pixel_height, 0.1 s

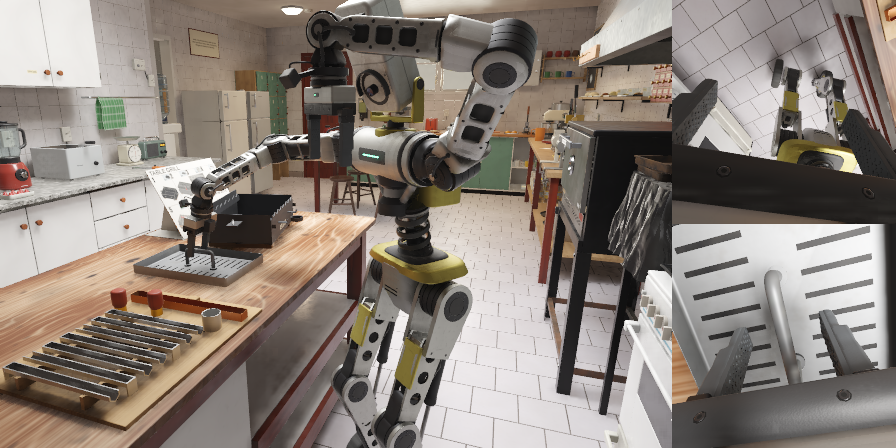R -449 466 1372, -20 98 7, 34 0 94, 60. L -13 100 819, 0 100 0, -48 0 88, 110. Base. Camera 527, 0 27 96, 100 1 0

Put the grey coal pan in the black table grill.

R197254044500500500500 L328155427 B500500500
